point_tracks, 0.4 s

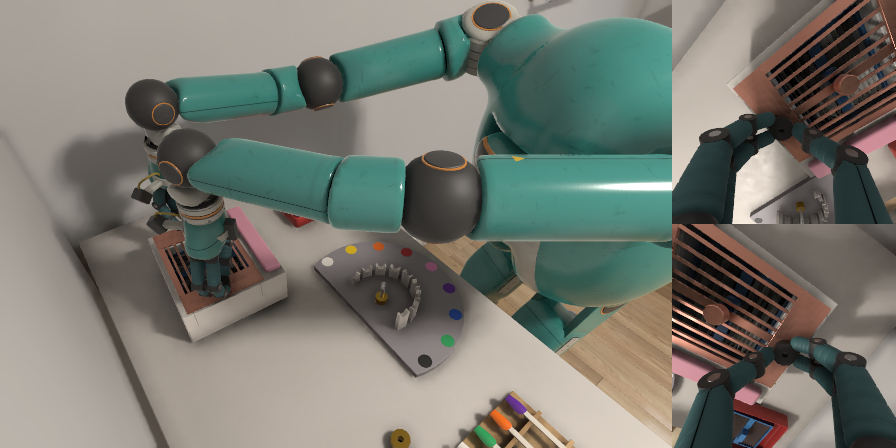R -271 -4 760, -3 72 70, -93 -28 25, 17, tips 0 -18 145, 12 15 146, -12 17 146. L -185 87 666, -3 71 70, 12 -69 71, 17, tips 0 17 145, 12 -18 146, -12 -17 146. Base. Camera 629, 2 -72 -69
0: (171.6, 168.2, 0.677)
1: (196.2, 223.7, 0.756)
2: (179.4, 218.2, 0.765)
3: (0.000, -0.018, 0.145)
4: (0.012, 0.015, 0.146)
5: (-0.012, 0.017, 0.146)
10: (205.8, 224.2, 0.582)
11: (223.7, 268.3, 0.679)
12: (216.4, 286.4, 0.653)
13: (0.000, 0.017, 0.145)
14: (0.012, -0.018, 0.146)
15: (-0.012, -0.017, 0.146)
base: (0.000, 0.000, 0.000)

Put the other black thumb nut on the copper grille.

0: (170.2, 169.1, 0.677)
1: (187.3, 225.8, 0.753)
2: (186.7, 217.7, 0.768)
3: (0.000, -0.005, 0.140)
4: (0.012, 0.007, 0.143)
5: (-0.012, 0.005, 0.142)
10: (207.2, 225.6, 0.582)
11: (228.4, 275.6, 0.670)
12: (215.1, 281.3, 0.661)
13: (0.000, 0.004, 0.140)
14: (0.012, -0.008, 0.143)
15: (-0.012, -0.007, 0.143)
